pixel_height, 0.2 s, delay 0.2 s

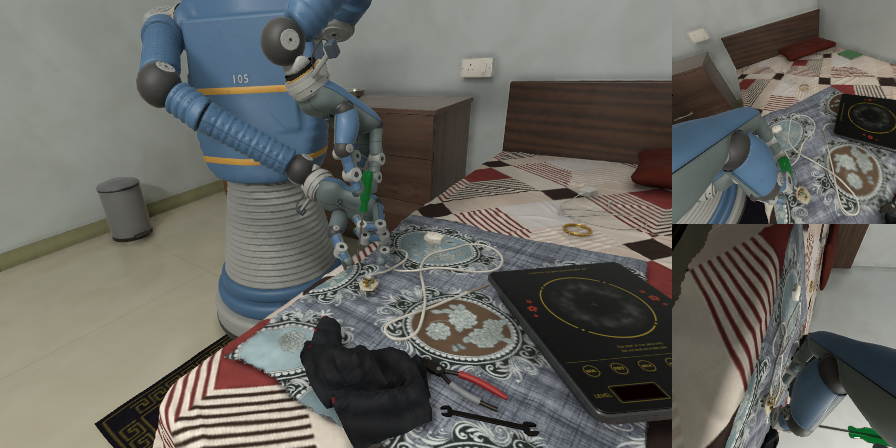R 39 458 808, 6 47 -88, 99 8 11, 33, tips 27 34 198, 27 116 200, 11 70 120, -19 65 107. L 43 262 776, 8 94 -32, -67 -18 -72, 4, tips 26 -54 198, 29 -96 201, 11 -71 102, -19 -68 91. Camera 518, -3 41 91, 100 6 0

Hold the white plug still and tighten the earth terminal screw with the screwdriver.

R364261053499499499501t500500500i500500500m500500500r500500500 L363184253492474491496t501488497i502514496m500500500r500500500
